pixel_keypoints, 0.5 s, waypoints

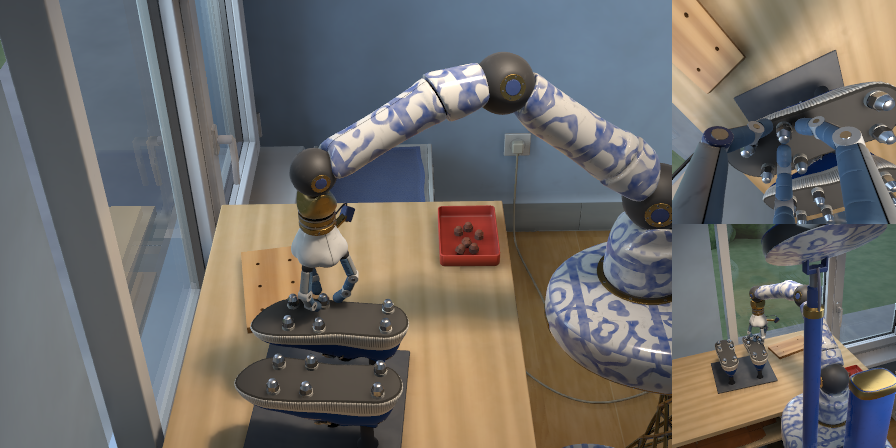R -21 121 1670, 5 80 60, 48 51 -72, 30, tips 0 -23 146, 20 12 146, -20 12 146. Base. Camera 1278, -6 -80 -60

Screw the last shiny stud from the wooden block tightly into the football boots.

R482524501478603494495611508t500509500i492496500m505496500 B500500500
